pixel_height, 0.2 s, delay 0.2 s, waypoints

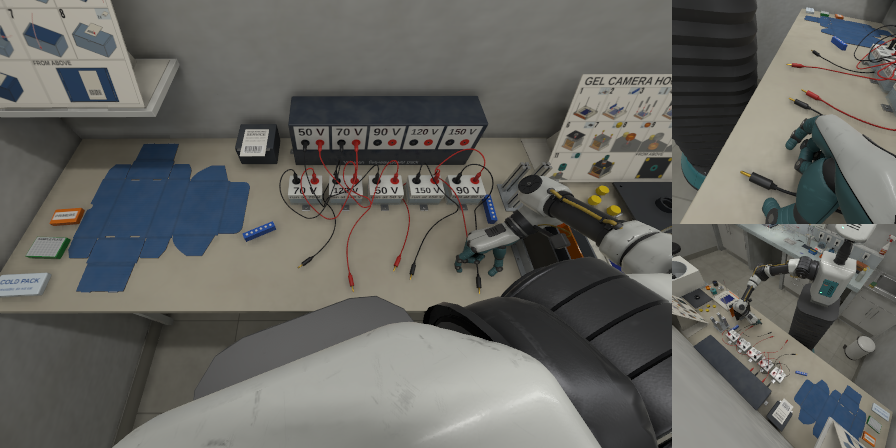R 356 689 249, -5 88 -47, -99 0 11, 43, tips 15 7 118, 15 87 120, 6 44 74, -10 40 66, -22 39 60. Base. Head -20 60. Camera 713, 0 87 49, 100 0 0

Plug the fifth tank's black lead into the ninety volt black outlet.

R471277017500505500499t500500500i500499500m500499500r500500501l500500500 B500500500
